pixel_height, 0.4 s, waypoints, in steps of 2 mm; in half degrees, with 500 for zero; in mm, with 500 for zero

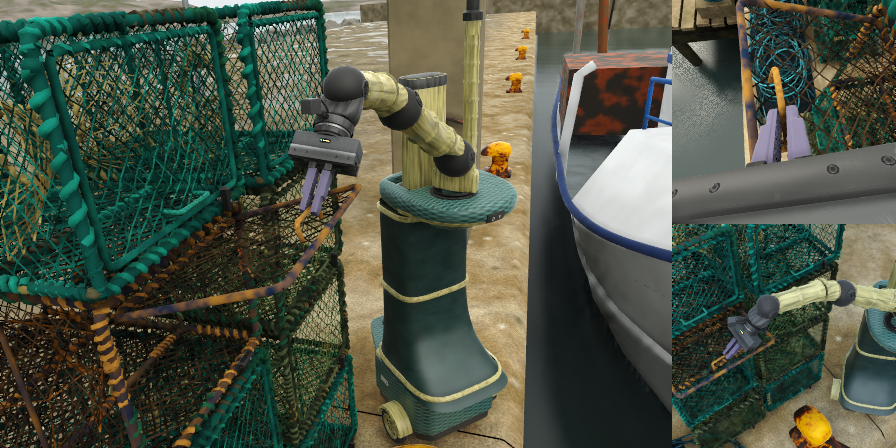R -63 297 768, -31 71 -63, -94 -15 29, 8. Camera 1478, -3 40 92, 100 8 0

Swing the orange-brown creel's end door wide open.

R309204592498500501492
